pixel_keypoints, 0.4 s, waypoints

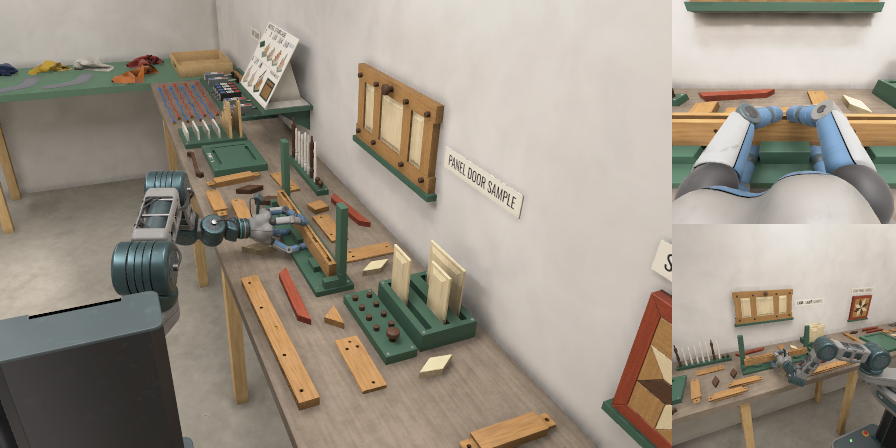R -107 2 1664, 92 -6 39, 18 95 -26, 62, tips 0 -15 160, 17 0 157, 0 65 159, -64 0 159. Base. Camera 888, 2 -87 -49

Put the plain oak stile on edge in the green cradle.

R425497496461485500463518501t500521489i485500492m500478499r521500499 B500500500
